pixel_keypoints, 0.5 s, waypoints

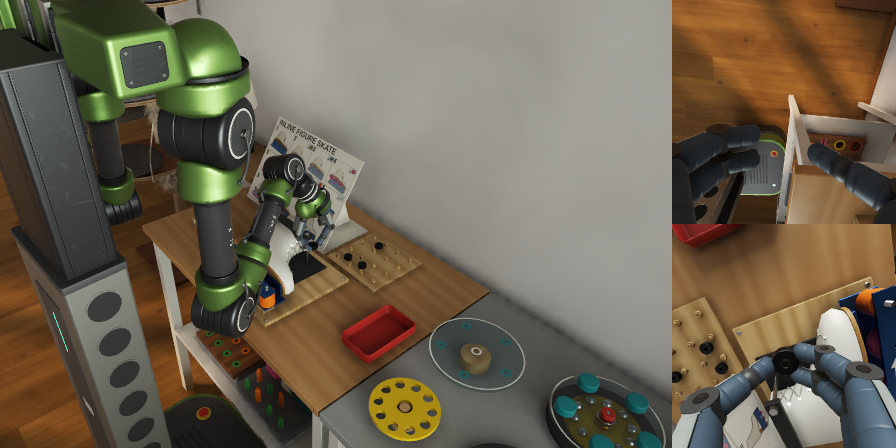R -58 47 1339, -2 83 56, -90 22 -36, 15, tips 0 -17 145, 12 17 147, -12 13 145. L -714 -101 1678, -3 83 56, 75 -35 56, 38, tips 0 28 129, 12 -27 131, -12 -27 130. Base. Camera 960, 3 -83 -56

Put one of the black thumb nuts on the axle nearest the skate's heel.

R410442514416499514411505512t500513495i500486495m500493497 L271402500288448500270456500t500499500i500500500m500500500 B500500500
